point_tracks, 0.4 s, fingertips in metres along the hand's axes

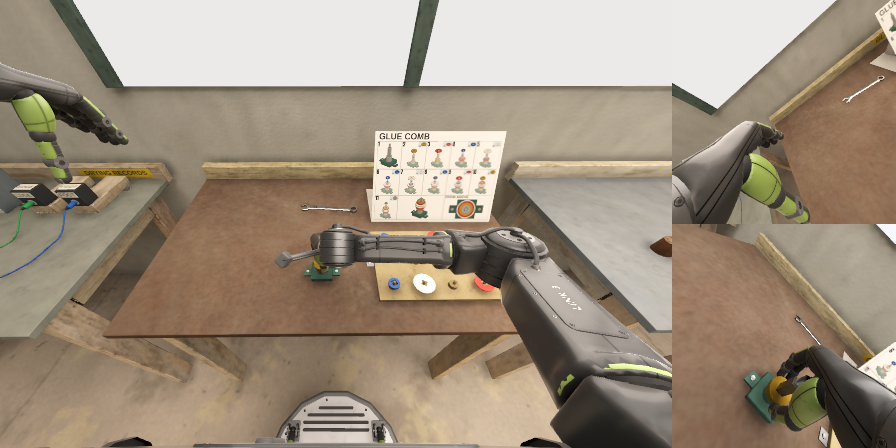R -40 107 621, 0 68 73, -27 -70 66, 36, tips 15 21 124, 24 72 126, 6 72 125, -10 43 56, -22 42 51. L -390 -112 360, 0 70 72, 0 72 -70, 96, tips 15 12 123, 21 -106 124, 4 -106 125, -13 -107 122, -28 -104 102. Base. Head 0 46. Camera 562, 0 -69 -72
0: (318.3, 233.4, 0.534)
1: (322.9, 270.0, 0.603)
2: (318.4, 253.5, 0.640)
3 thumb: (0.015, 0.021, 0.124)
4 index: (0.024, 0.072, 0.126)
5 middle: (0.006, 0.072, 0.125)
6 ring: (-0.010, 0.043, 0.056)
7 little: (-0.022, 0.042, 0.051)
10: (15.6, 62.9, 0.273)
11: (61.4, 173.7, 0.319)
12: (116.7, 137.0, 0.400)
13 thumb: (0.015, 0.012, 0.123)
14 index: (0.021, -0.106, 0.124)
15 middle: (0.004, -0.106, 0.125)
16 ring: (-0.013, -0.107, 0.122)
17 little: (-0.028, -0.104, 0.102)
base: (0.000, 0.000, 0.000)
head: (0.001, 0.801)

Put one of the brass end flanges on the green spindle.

0: (318.4, 233.4, 0.533)
1: (323.0, 270.0, 0.603)
2: (318.4, 253.4, 0.640)
3 thumb: (0.015, 0.019, 0.124)
4 index: (0.024, 0.073, 0.126)
7 little: (-0.021, 0.042, 0.051)
10: (15.3, 62.9, 0.273)
11: (61.3, 173.7, 0.319)
12: (116.5, 137.0, 0.400)
